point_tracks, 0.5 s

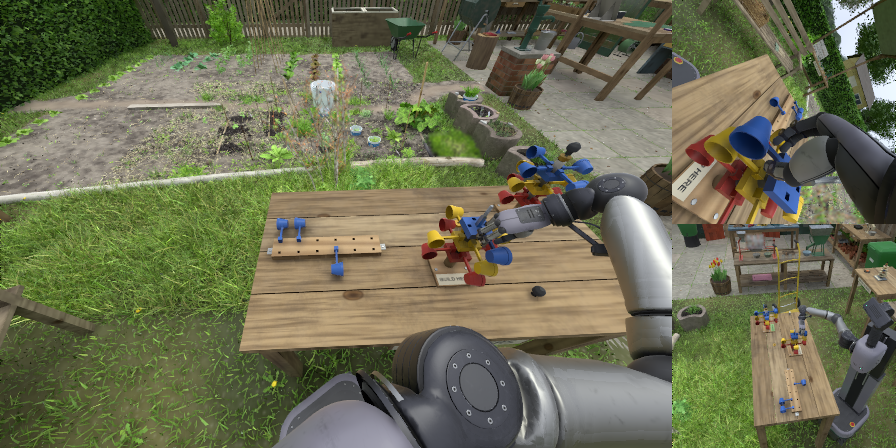R 364 39 525, -7 49 87, -100 -6 -5, 21, tips 13 23 104, 20 56 106, 5 56 105, -8 35 51. Base. Head -33 50. Camera 645, 0 -64 -77
0: (533.3, 212.4, 0.421)
1: (498.5, 240.1, 0.526)
2: (481.8, 239.0, 0.524)
3: (0.013, 0.023, 0.104)
4: (0.020, 0.056, 0.106)
5: (0.005, 0.056, 0.105)
6: (-0.008, 0.035, 0.051)
base: (0.000, 0.000, 0.000)
head: (-0.576, 0.871)

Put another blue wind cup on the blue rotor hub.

0: (541.9, 206.0, 0.402)
1: (504.7, 236.0, 0.508)
2: (486.9, 234.9, 0.506)
4: (0.021, 0.057, 0.106)
6: (-0.008, 0.034, 0.055)
head: (-0.573, 0.871)
